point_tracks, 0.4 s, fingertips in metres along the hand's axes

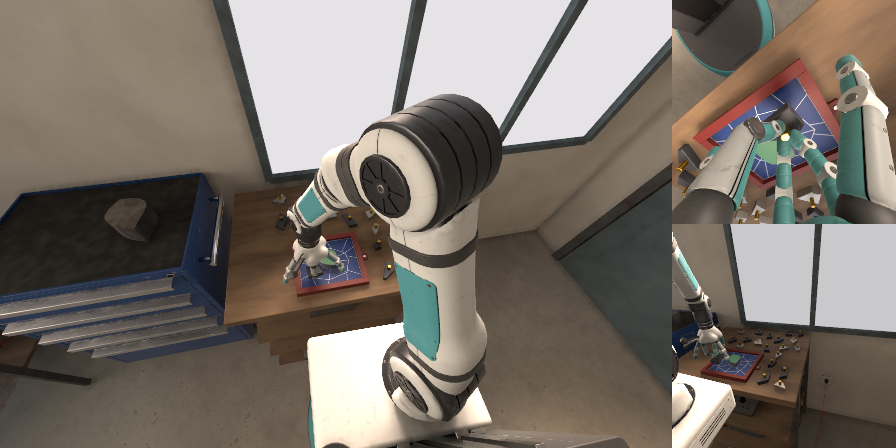R -73 136 802, 1 62 79, -21 -77 60, 6, tips 0 -11 147, 91 -30 145, 7 10 147, -6 9 146, -89 -29 145. Base. Camera 804, 0 -62 -79
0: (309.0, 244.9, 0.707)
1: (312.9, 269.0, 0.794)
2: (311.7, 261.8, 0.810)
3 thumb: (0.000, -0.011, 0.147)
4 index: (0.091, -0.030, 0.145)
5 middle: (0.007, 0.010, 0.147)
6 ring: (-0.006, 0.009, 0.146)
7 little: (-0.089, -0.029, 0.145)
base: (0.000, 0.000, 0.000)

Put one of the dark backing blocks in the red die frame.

0: (301.7, 251.9, 0.708)
1: (305.6, 274.5, 0.796)
2: (305.4, 268.9, 0.808)
3 thumb: (0.000, 0.005, 0.137)
5 middle: (-0.002, -0.004, 0.138)
6 ring: (0.001, -0.003, 0.138)
